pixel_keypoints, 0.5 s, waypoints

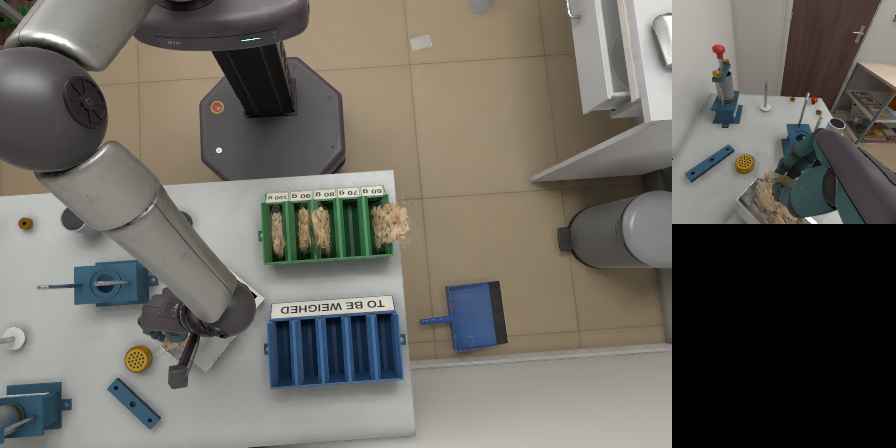R -297 200 802, -17 52 84, -94 -35 3, 2, tips 15 40 124, 21 57 125, 4 56 125, -13 52 122, -28 54 109. Base. Camera 1037, 0 -10 -99

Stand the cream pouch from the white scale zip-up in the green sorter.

R305634389324676403315670403t500503499i500499500m500499500r500500500l500500500 B500500500
